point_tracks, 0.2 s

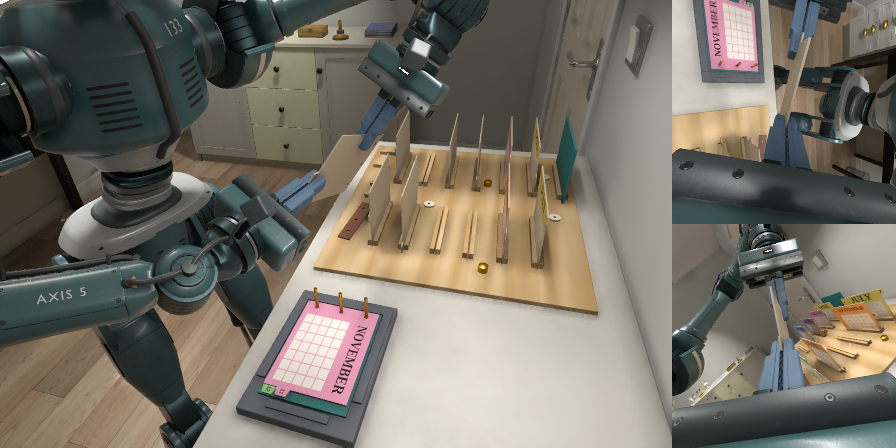R -29 -53 598, 62 -54 57, 74 64 -21, 2. L 39 -119 646, -53 75 39, -75 -63 20, 1. Base. Camera 521, -6 -83 -56
0: (245.1, 233.2, 0.531)
1: (306.4, 177.1, 0.601)
2: (318.6, 187.4, 0.596)
10: (413.9, 63.0, 0.600)
11: (357.2, 134.1, 0.648)
12: (368.7, 143.1, 0.644)
base: (0.000, 0.000, 0.000)

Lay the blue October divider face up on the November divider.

0: (245.1, 233.2, 0.530)
1: (307.0, 177.6, 0.601)
2: (318.3, 187.2, 0.596)
10: (414.8, 63.6, 0.599)
11: (349.2, 127.5, 0.652)
12: (377.1, 150.0, 0.641)
